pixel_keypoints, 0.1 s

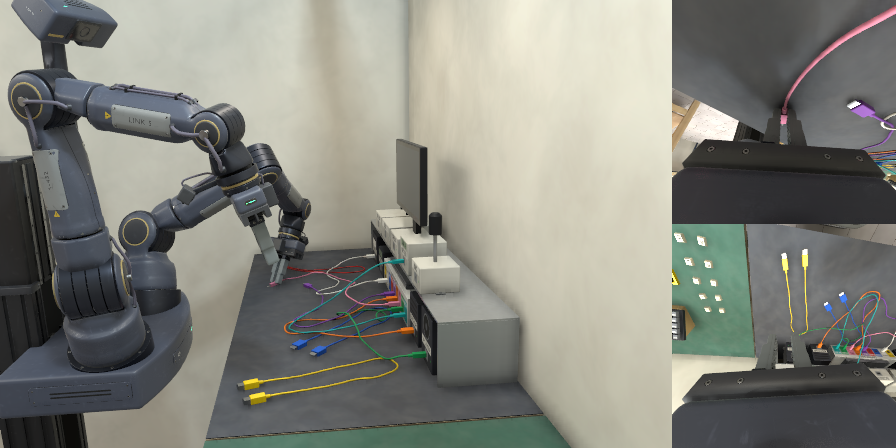R -111 51 933, 33 90 29, -28 -20 94, 20. L -175 163 1632, -25 94 -21, 82 9 -56, 9. Base. Camera 521, -4 -98 -22

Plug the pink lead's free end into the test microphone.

R407446500 L452519496443578498438577495 B500500500
